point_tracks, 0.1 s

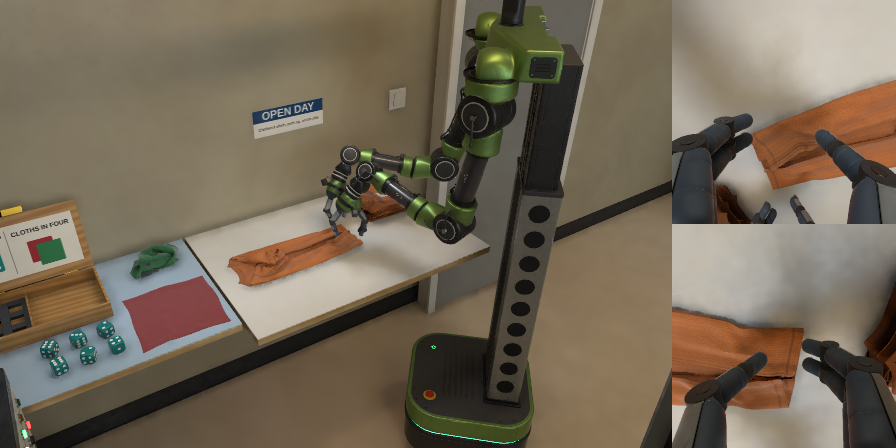R 3 -33 2199, 1 86 51, 71 -37 60, 37, tips 0 -27 145, 12 28 147, -12 27 147. L 45 26 2034, 1 86 52, -99 9 -14, 68, tips 0 43 145, 12 -42 146, -12 -42 146. Base. Camera 1981, -1 -85 -52
0: (335.6, 186.2, 2.138)
1: (330.5, 217.0, 2.182)
2: (341.1, 211.6, 2.217)
3: (0.000, -0.027, 0.145)
4: (0.012, 0.028, 0.147)
5: (-0.012, 0.027, 0.147)
10: (347.8, 200.6, 1.972)
11: (335.4, 231.7, 2.028)
12: (360.0, 229.3, 2.040)
13: (0.000, 0.043, 0.145)
14: (0.012, -0.042, 0.146)
15: (-0.012, -0.042, 0.146)
base: (0.000, 0.000, 0.000)

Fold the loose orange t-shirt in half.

0: (335.5, 187.9, 2.141)
1: (331.2, 218.3, 2.188)
2: (340.1, 213.7, 2.217)
3: (0.000, -0.026, 0.145)
4: (0.012, 0.025, 0.147)
5: (-0.012, 0.024, 0.147)
10: (349.3, 198.4, 1.995)
11: (338.3, 229.0, 2.051)
12: (359.7, 226.9, 2.063)
13: (0.000, 0.038, 0.145)
14: (0.012, -0.037, 0.146)
15: (-0.012, -0.037, 0.146)
